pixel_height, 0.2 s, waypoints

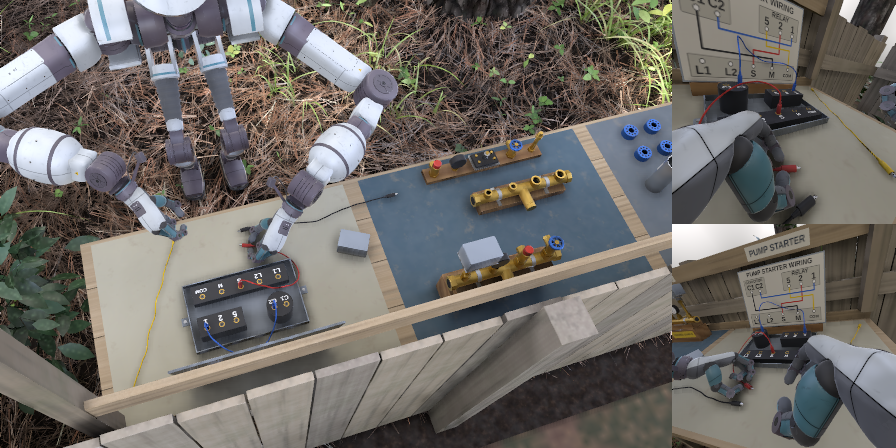R -332 1591 790, 64 75 19, 27 1 -96, 12, tips 24 35 133, 26 81 135, 9 54 93. L -151 1698 767, -67 74 -1, -3 -1 100, 7, tips 24 -39 133, 26 -78 135, 9 -54 93. Base. Camera 1701, 6 89 45, 100 -6 0

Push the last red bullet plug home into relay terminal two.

R183221110500500500501t500499500i499500500m500500500 L249246000500500500501t500500500i500500500m500499500 B500500500
